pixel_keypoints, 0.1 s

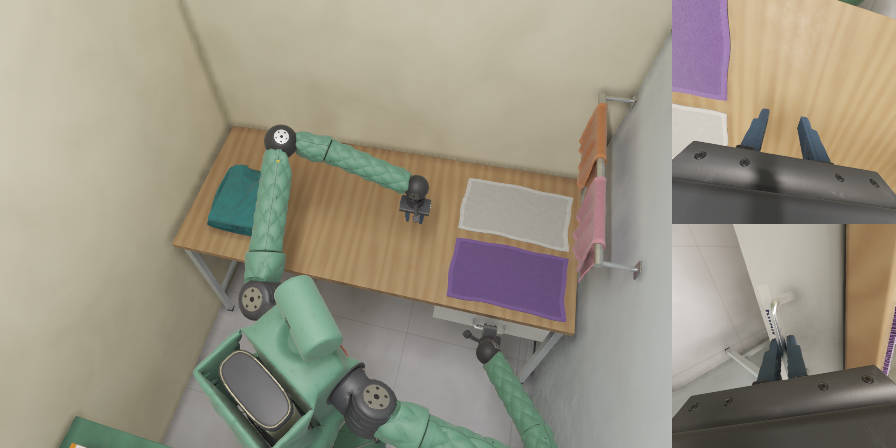R 609 424 2003, 27 -21 94, 12 -96 -25, 10. L 305 -18 1936, 10 53 84, -96 -18 23, 41. Base. Camera 2698, -10 -53 -84

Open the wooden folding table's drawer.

R650680496649663495649657497 L578465500 B500500500
